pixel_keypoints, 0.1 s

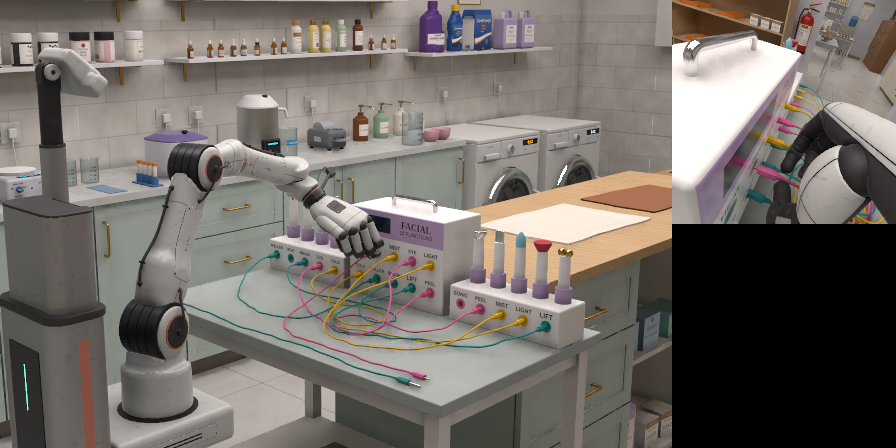R 78 90 2435, 34 86 38, 69 5 -72, 3, tips 24 48 155, 25 83 157, 9 61 103, -14 57 90, -31 56 81. Base. Camera 746, 0 -98 -22

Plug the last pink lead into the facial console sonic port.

R512492499525551497529552500t500505500i500495500m500500503r500501503l500500503 B500500500
